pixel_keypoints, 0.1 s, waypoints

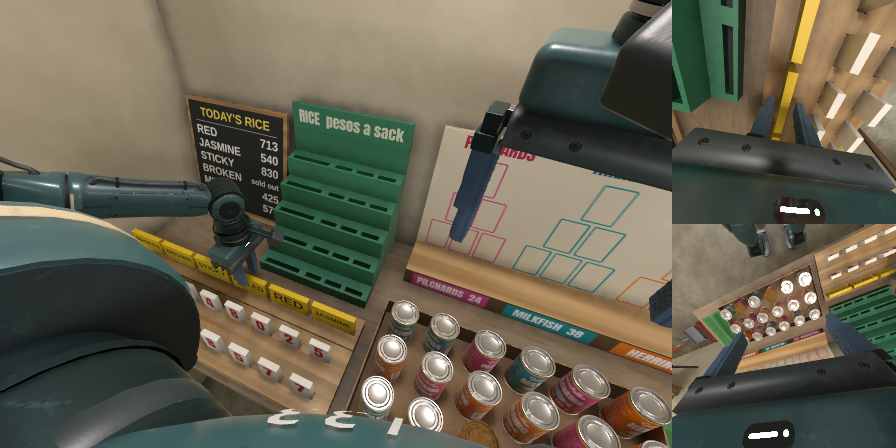R 144 22 201, 0 73 68, -83 -38 41, 110. L -193 110 673, 0 73 69, -42 62 -66, 28. Base. Head 34 43. Camera 624, 0 -73 -68

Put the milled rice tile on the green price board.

L399520507405588507418565507 B500500500 E497496
